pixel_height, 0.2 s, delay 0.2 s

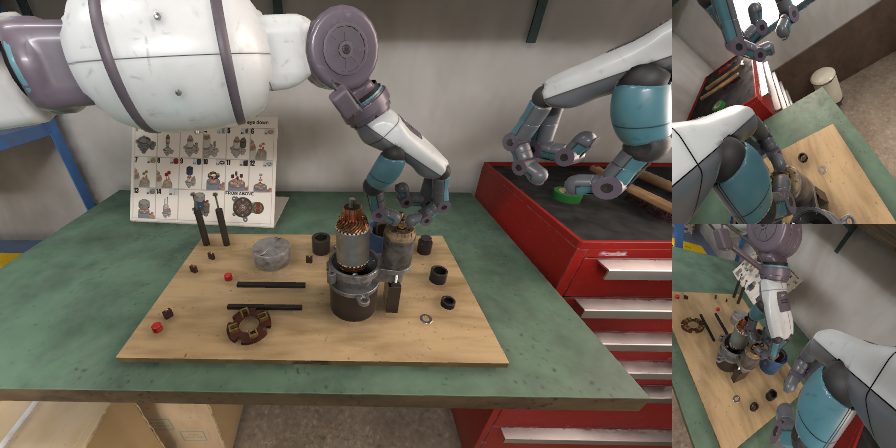R 248 139 308, 0 100 0, -52 0 86, 7, tips 24 39 134, 26 78 136, 9 54 93. L 101 238 394, -7 100 1, -99 -7 -10, 0, tips 24 -45 133, 27 -73 135, 9 -54 92. Base. Camera 436, 0 52 86, 100 0 0

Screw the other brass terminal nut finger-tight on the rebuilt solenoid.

R554187297500500500500t500500500i500500500m500500500 L402224196493580500501t501493496i501509496m500500494 B500500500
